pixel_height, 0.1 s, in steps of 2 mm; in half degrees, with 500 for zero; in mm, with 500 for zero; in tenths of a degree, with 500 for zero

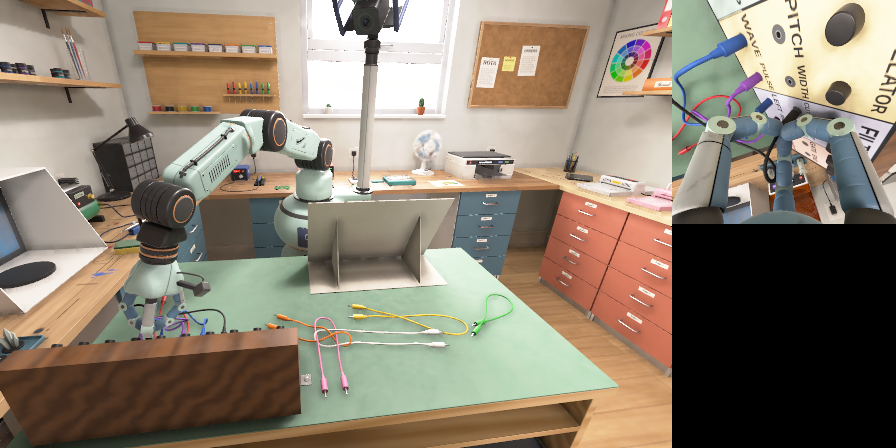R -349 407 454, -22 96 -16, -59 -27 -76, 1, tips 0 -10 132, 4 2 129, -9 6 133. Base. Camera 1339, 0 38 93, 100 -1 0

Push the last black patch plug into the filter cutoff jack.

R149336463500500500511t500519485i482489482m523486476 B500500500
